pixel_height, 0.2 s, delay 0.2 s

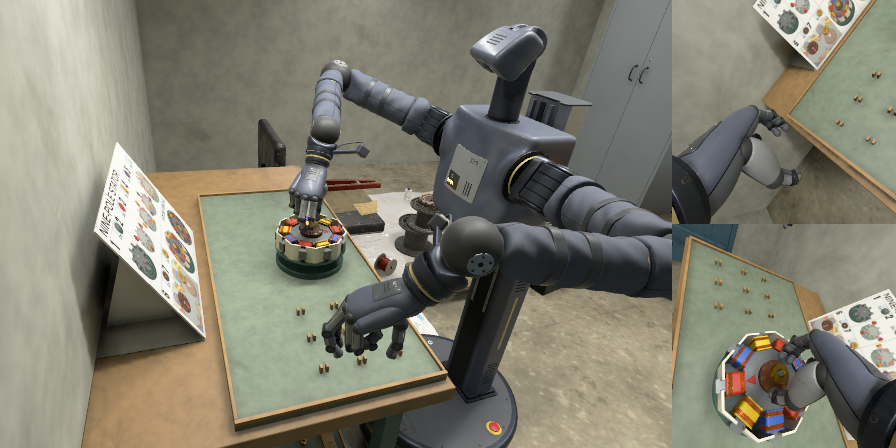R -14 503 908, 0 100 0, -28 0 -96, 46, tips 14 16 124, 24 77 125, 6 77 125, -10 40 66, -21 39 60. L 82 453 456, 0 100 0, 100 0 -5, 62, tips 15 -8 124, 24 -85 125, 6 -85 125, -10 -40 66, -21 -39 60. Base. Camera 628, 4 48 87, 100 -9 0

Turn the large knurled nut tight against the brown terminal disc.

R311221124500499500492t501505500i500495500m500496500r500500500l500500500 L364347175500500500501t500500500i500500500m500500500r500500500l500500499 B500500500
